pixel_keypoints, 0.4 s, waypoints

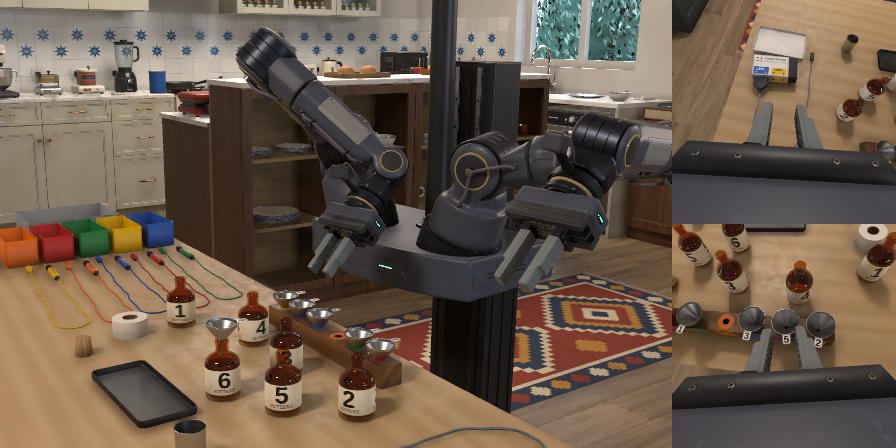R -23 75 1399, -53 78 -34, -69 -16 70, 26. L 217 64 972, -58 75 -32, -64 -18 75, 26. Camera 499, 1 -97 -22

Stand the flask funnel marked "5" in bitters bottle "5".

R516523503490609503472600503 L727467500
